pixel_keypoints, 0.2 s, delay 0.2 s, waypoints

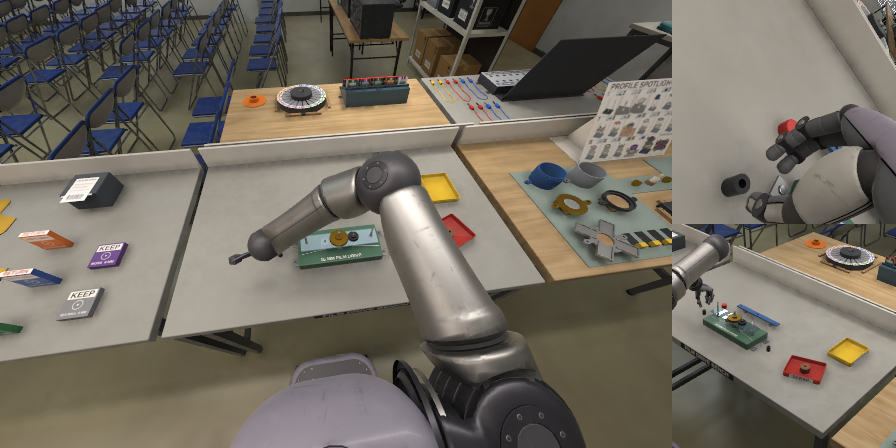R -176 68 678, 1 57 82, -13 -81 57, 26, tips 13 20 104, 20 59 105, 5 58 105, -9 34 55. Base. Head -8 55. Camera 1450, 0 -57 -82

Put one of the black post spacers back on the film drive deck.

R431502514441547509441523516t500500500i500502500m500500500r501500500 B500500500 E505495
